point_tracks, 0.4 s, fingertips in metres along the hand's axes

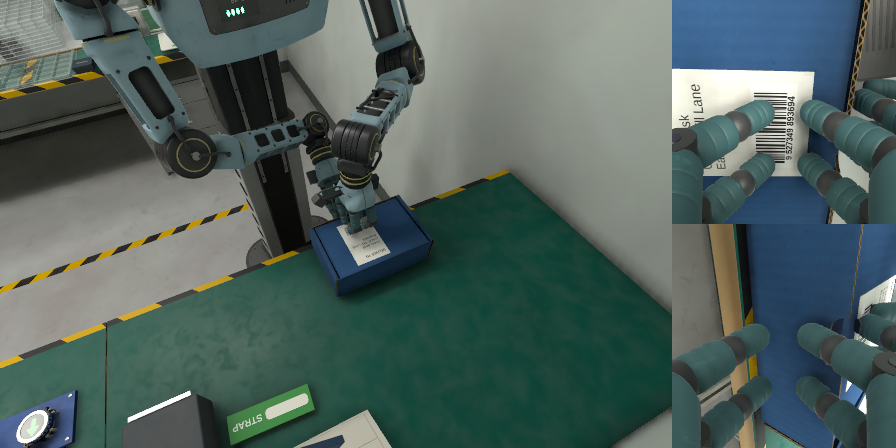R 19 -28 790, 35 94 -2, 19 -9 -98, 15, tips 18 -16 131, 19 16 131, -19 15 131, -19 -15 131. L 44 -4 721, 5 61 79, -41 -71 58, 14, tips 19 17 131, 19 -13 130, -19 -13 130, -19 17 131. Base. Camera 659, -5 -61 -79
0: (325.7, 166.1, 0.792)
1: (341.4, 212.5, 0.807)
2: (344.5, 210.7, 0.772)
3 thumb: (0.018, -0.016, 0.131)
4 index: (0.019, 0.016, 0.131)
5 middle: (-0.019, 0.015, 0.131)
6 ring: (-0.019, -0.015, 0.131)
10: (354.6, 183.1, 0.627)
11: (351.2, 216.0, 0.731)
12: (357.9, 226.5, 0.711)
13 thumb: (0.019, 0.017, 0.131)
14 index: (0.019, -0.013, 0.130)
15 middle: (-0.019, -0.013, 0.130)
16 ring: (-0.019, 0.017, 0.131)
base: (0.000, 0.000, 0.000)

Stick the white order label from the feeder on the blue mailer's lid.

0: (323.8, 164.3, 0.787)
1: (339.2, 211.0, 0.806)
2: (342.6, 209.3, 0.769)
3 thumb: (0.018, -0.020, 0.131)
4 index: (0.019, 0.020, 0.131)
5 middle: (-0.019, 0.020, 0.131)
6 ring: (-0.019, -0.021, 0.131)
10: (356.9, 177.4, 0.616)
11: (352.6, 210.5, 0.722)
12: (360.8, 223.1, 0.699)
13 thumb: (0.019, 0.022, 0.131)
14 index: (0.019, -0.023, 0.131)
15 middle: (-0.019, -0.027, 0.132)
16 ring: (-0.019, 0.022, 0.131)
